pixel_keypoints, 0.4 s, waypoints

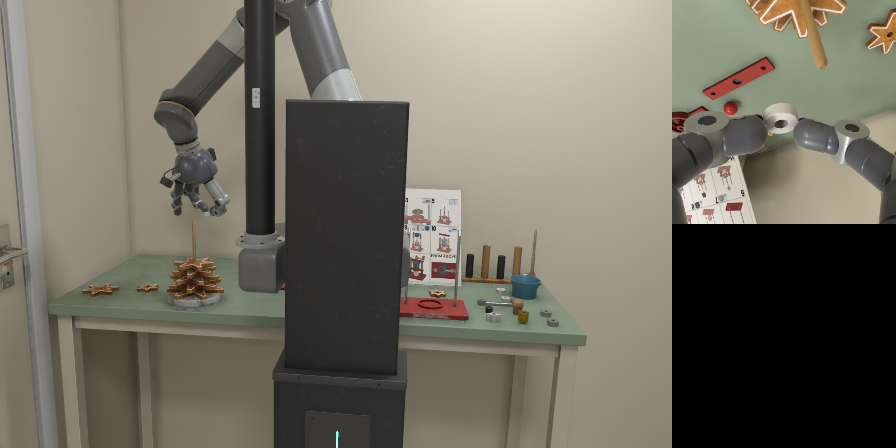R -325 -32 1457, 15 83 54, -78 -23 58, 16, tips 0 -23 158, 30 98 175, 0 16 161, -30 100 174. Base. Camera 491, 2 -98 -19

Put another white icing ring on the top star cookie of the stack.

R345418495361481500355478493t500505498i500500500m500492496r500500500 B500500500
